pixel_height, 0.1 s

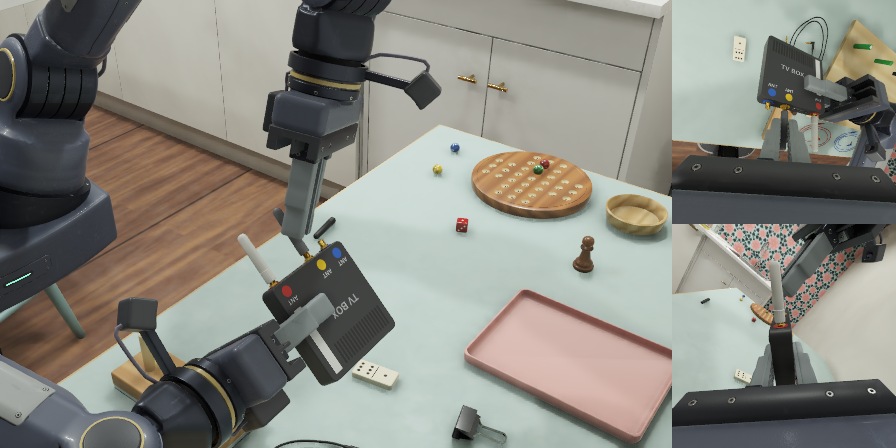R -25 452 535, 59 2 80, 58 -71 -41, 20. L -36 392 595, -20 94 -27, -30 -32 -90, 8. Camera 606, 0 55 83, 100 0 0

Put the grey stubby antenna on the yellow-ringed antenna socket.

R308313154500500500480 L297220216508511493492
